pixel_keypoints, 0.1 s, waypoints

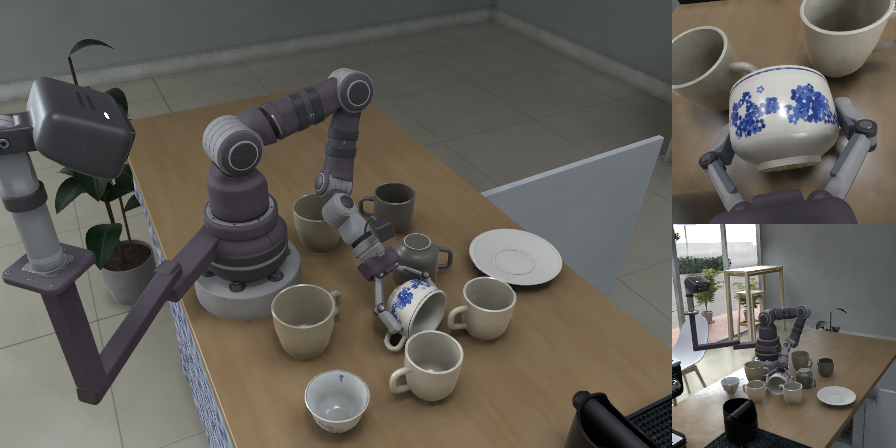R 117 128 880, 60 78 -17, -70 40 -59, 82. Camera 654, -1 -81 -58

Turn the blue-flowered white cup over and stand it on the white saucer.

R546521462600607501558657505
